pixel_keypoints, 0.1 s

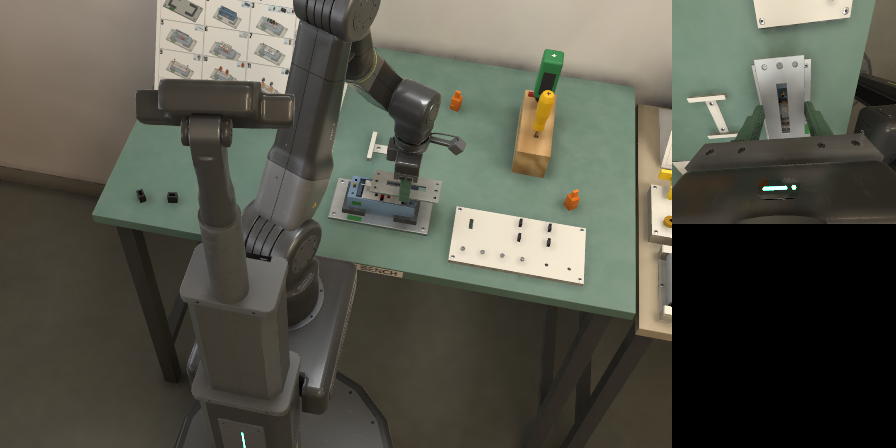R 143 -82 1733, -1 60 80, -21 78 -58, 57. Base. Camera 1432, 2 -60 -80

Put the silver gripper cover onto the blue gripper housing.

R572378500570419498565456502 B500500500
